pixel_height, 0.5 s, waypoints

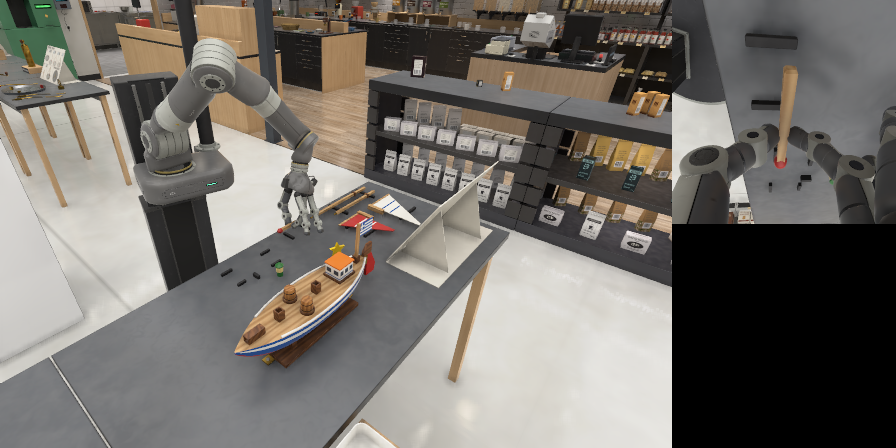R -147 708 1142, -15 94 -31, 78 -8 -63, 6, tips 0 -16 176, 30 106 172, 0 13 178, -30 99 174. Base. Camera 776, 1 53 85, 100 -1 0

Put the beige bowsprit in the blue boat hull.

R283230102499500501494t500509496i500502498m500486494r500496502 B500500500
